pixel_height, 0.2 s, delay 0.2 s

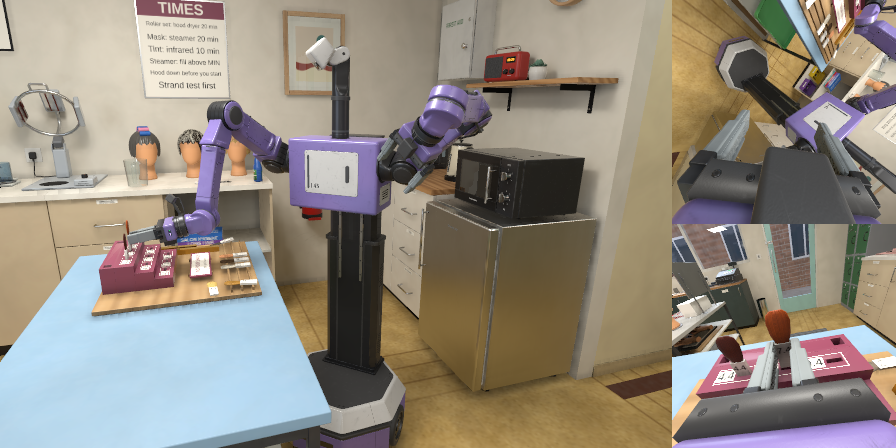R -598 389 1205, -94 18 -29, -30 0 95, 21. L 146 160 1017, -36 72 59, -57 -67 47, 94. Base. Camera 516, 0 27 96, 100 -1 0

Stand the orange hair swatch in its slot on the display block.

R133243107500500500479 B500500500
